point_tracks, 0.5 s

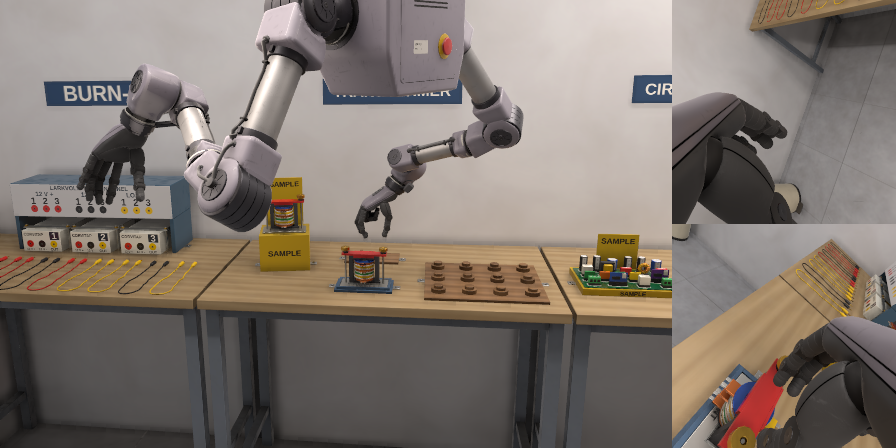R 113 26 1929, 3 96 27, -100 2 4, 40, tips 15 20 125, 23 74 125, 5 74 125, -11 40 66, -27 38 59. L -413 -52 1275, -3 100 -7, 79 -2 -61, 96, tips 15 12 123, 26 -105 124, 5 -106 125, -16 -106 122, -40 -102 103. Base. Camera 686, -2 -97 -26
0: (373.4, 191.7, 1.897)
1: (384.1, 231.7, 1.928)
2: (363.6, 232.0, 1.931)
3: (0.015, 0.020, 0.125)
4: (0.023, 0.074, 0.125)
5: (0.005, 0.074, 0.125)
6: (-0.011, 0.040, 0.066)
7: (-0.027, 0.038, 0.059)
10: (123.8, 134.3, 1.283)
11: (139.1, 194.4, 1.240)
12: (103.4, 197.1, 1.311)
13: (0.015, 0.012, 0.123)
14: (0.026, -0.105, 0.124)
15: (0.005, -0.106, 0.125)
16: (-0.016, -0.106, 0.122)
17: (-0.040, -0.102, 0.103)
base: (0.000, 0.000, 0.000)

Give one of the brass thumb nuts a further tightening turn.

0: (353.9, 190.9, 1.904)
1: (359.1, 228.4, 1.961)
2: (349.2, 233.5, 1.911)
3: (0.015, 0.019, 0.125)
10: (123.7, 134.2, 1.283)
11: (139.0, 194.4, 1.239)
12: (103.3, 197.0, 1.310)
